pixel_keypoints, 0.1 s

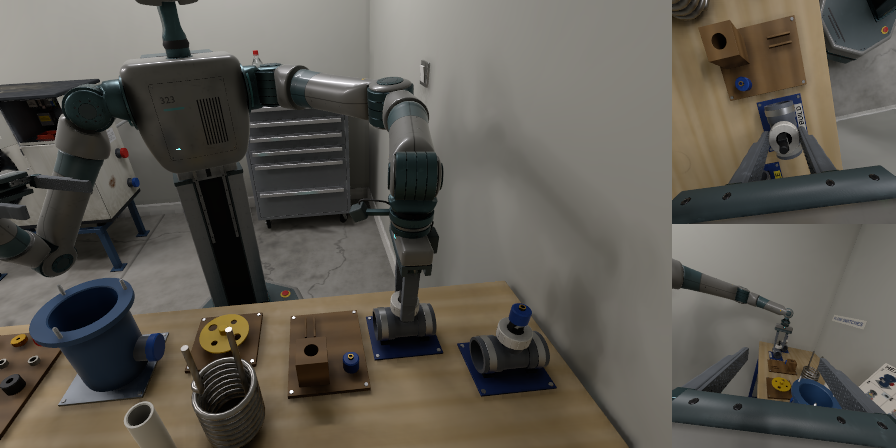R -522 -48 644, 99 10 -11, -14 41 -90, 128. L 129 147 654, 5 85 53, -1 -53 85, 52. Base. Camera 568, -5 -85 -53

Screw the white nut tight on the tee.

R164452500 L572537500576599486558629515 B500500500
